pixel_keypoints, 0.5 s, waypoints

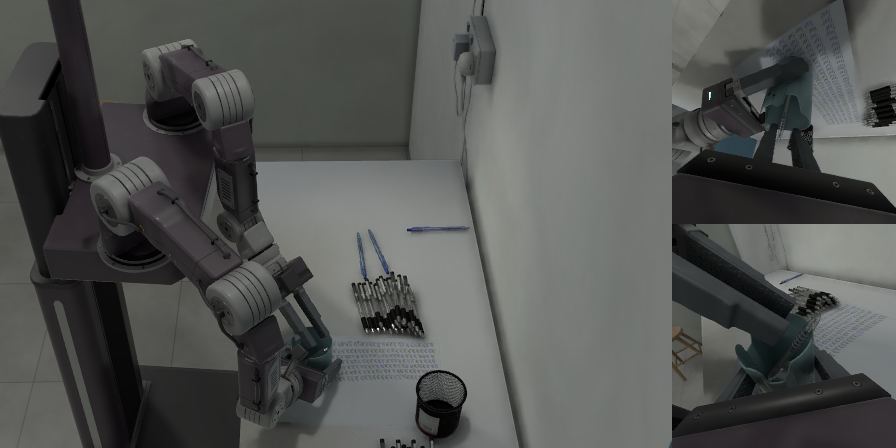R -40 265 1833, 34 -17 92, 92 28 -28, 79. L -38 212 1759, 54 84 7, 69 -49 54, 24. Camera 1485, 2 -73 -68

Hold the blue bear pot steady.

R456728500457687500501710500 L441547489485617490469636490
